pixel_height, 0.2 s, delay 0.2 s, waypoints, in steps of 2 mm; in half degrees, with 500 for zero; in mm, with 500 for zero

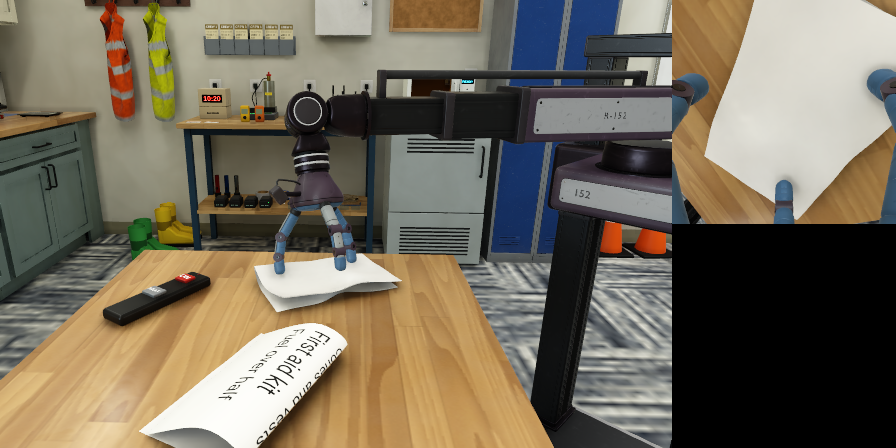R -18 319 772, 13 94 -32, -36 34 87, 133, tips 0 -71 147, 67 38 147, -66 38 147. Camera 1260, 0 31 95, 100 -1 0

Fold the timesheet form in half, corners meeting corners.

R322259471500503500501t500499500i500501500m501500501
